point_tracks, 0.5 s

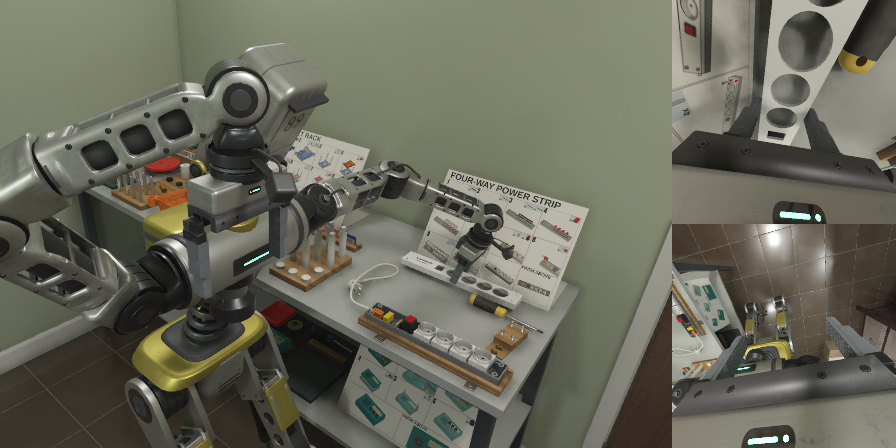R -114 51 603, -5 89 45, -61 33 -72, 110. L 359 146 1432, -26 78 57, -62 32 -72, 60. Base. Camera 793, 5 -89 -45
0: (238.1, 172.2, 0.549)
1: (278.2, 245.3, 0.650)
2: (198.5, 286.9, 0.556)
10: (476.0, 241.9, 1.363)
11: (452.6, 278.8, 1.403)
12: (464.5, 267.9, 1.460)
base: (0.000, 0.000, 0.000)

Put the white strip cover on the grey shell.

0: (238.0, 172.3, 0.549)
1: (278.1, 245.3, 0.650)
2: (198.5, 287.0, 0.556)
10: (477.5, 232.3, 1.304)
11: (453.7, 270.4, 1.347)
12: (464.6, 260.7, 1.397)
